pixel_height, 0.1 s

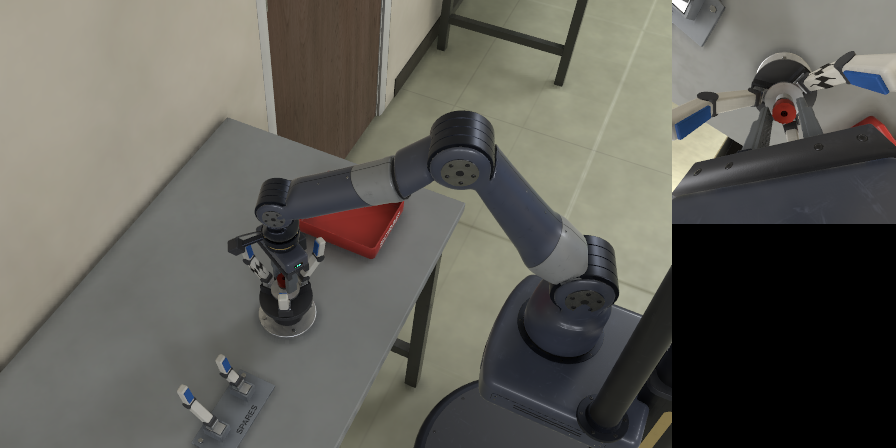R -103 1188 850, 0 100 0, -58 0 82, 36. Camera 1315, 0 77 64, 100 0 0

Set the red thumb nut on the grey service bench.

R284278127500500500464
